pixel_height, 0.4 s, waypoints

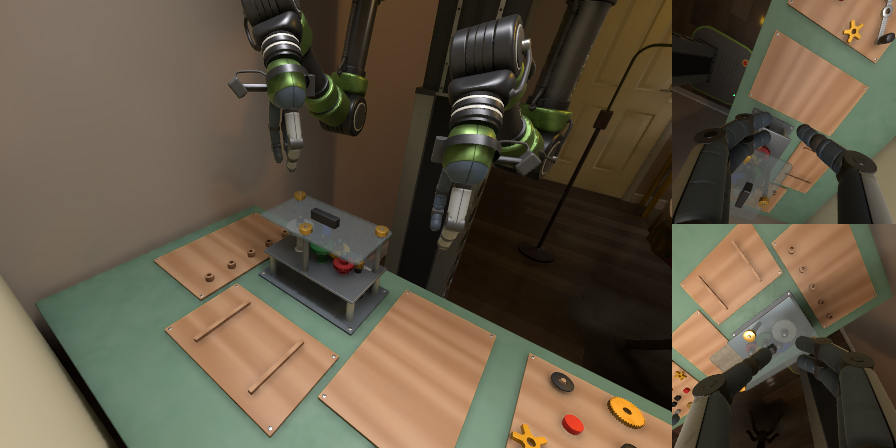R -73 192 519, 0 100 0, -38 0 92, 26, tips 0 -22 146, 12 21 146, -12 21 146. L 174 238 378, 0 100 0, -25 0 -97, 27, tips 0 23 145, 12 -21 146, -12 -21 147. Base. Camera 459, 3 53 85, 100 -6 0

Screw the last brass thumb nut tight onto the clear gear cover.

done
